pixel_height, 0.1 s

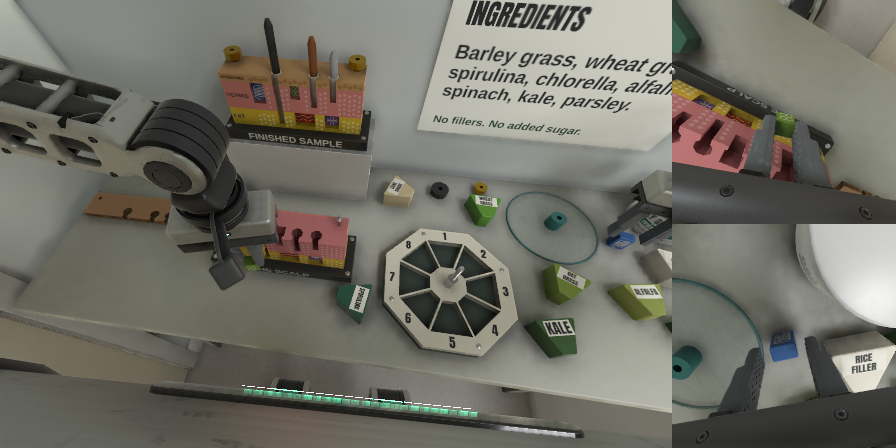R 525 440 265, -1 100 0, 93 0 -35, 41. L -126 378 186, 1 100 1, -99 1 -13, 18. Base. Head 5 57. Camera 482, 0 84 54, 100 0 0

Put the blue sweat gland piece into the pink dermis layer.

R630233040500500500460 L257226149500516500482
